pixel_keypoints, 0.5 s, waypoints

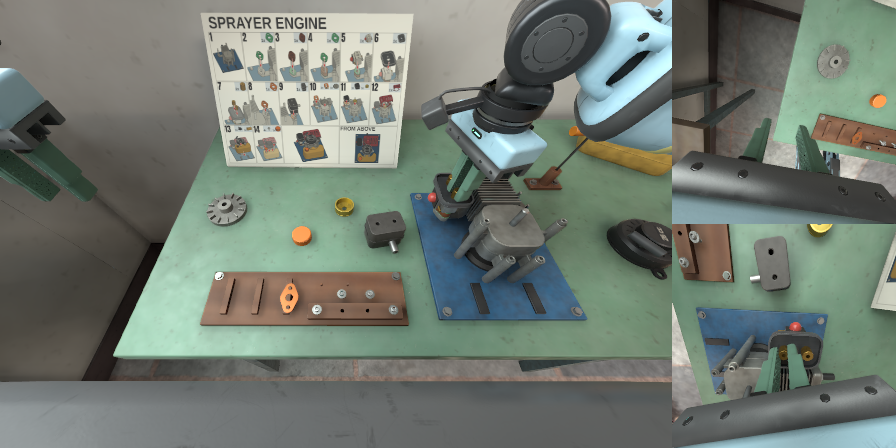R 198 -56 397, 1 58 81, -28 -78 56, 12. L -319 -41 290, 0 58 82, 100 0 0, 36. Base. Head 0 54. Camera 401, 0 -58 -81

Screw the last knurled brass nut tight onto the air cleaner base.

R661342500618450512624440487 L115288505 B500500500
